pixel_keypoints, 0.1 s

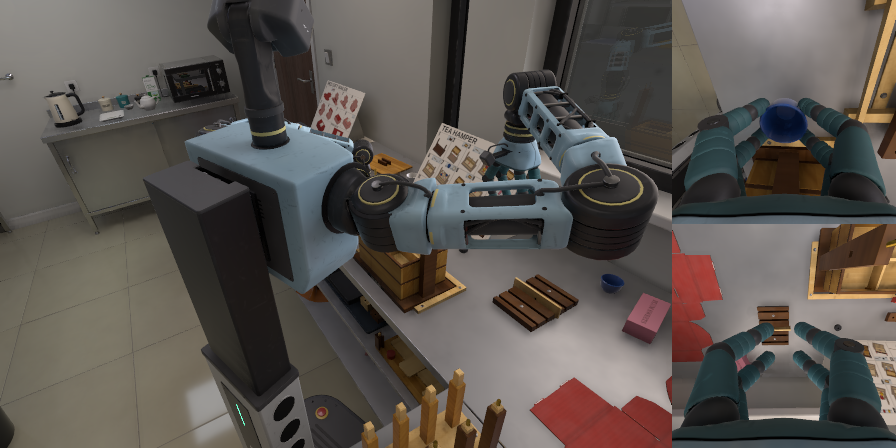R 362 -53 791, 8 84 54, -46 -45 77, 21, tips 18 -18 131, 19 19 131, -19 18 131, -19 -19 131. L 77 -31 1276, -2 86 51, 92 -18 35, 28, tips 19 22 130, 19 -23 131, -19 -24 131, -19 22 131. Base. Camera 753, -9 -84 -54

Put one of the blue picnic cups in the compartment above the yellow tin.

R680380500t500500500i500500500m500500500r500500500 L523400461525451461515453464t500492498i500512497m500514495r500487496 B500500500
